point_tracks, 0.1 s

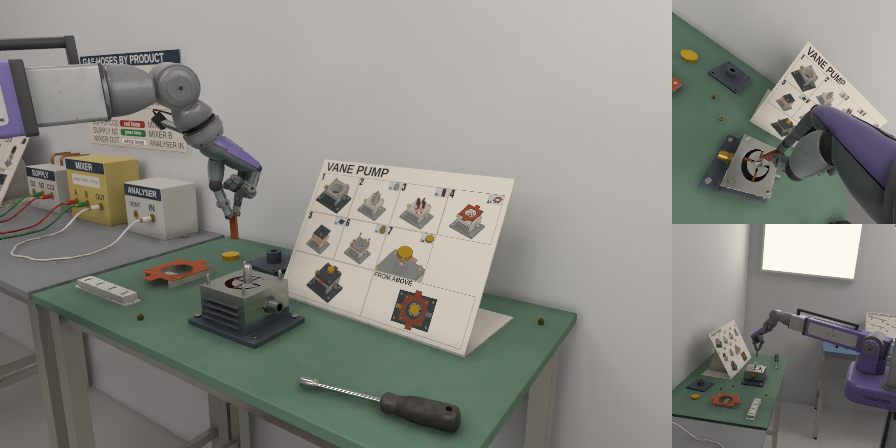R -179 -24 924, -4 98 18, 75 -9 66, 0, tips 15 41 122, 17 56 121, 7 33 70, -8 29 64, -17 31 56. Base. Camera 1235, -1 -97 -25
0: (231.8, 139.3, 0.902)
1: (226.7, 209.8, 0.917)
2: (236.8, 208.9, 0.930)
3: (0.015, 0.041, 0.122)
4: (0.017, 0.056, 0.121)
5: (0.007, 0.033, 0.070)
6: (-0.008, 0.029, 0.064)
7: (-0.017, 0.031, 0.056)
base: (0.000, 0.000, 0.000)

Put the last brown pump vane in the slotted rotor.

0: (249.1, 155.2, 0.894)
1: (244.4, 226.3, 0.907)
2: (253.7, 225.0, 0.922)
3: (0.016, 0.051, 0.118)
4: (0.018, 0.049, 0.119)
5: (0.007, 0.032, 0.070)
6: (-0.009, 0.029, 0.063)
7: (-0.017, 0.031, 0.057)
